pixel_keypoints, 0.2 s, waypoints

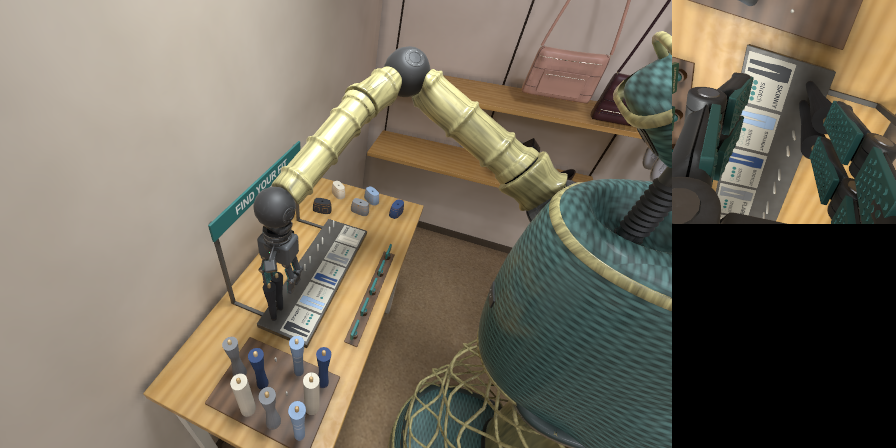R -138 137 868, -4 74 67, -92 -29 27, 56. Camera 963, 4 -74 -67

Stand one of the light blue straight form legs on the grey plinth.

R448561474464616475437600476
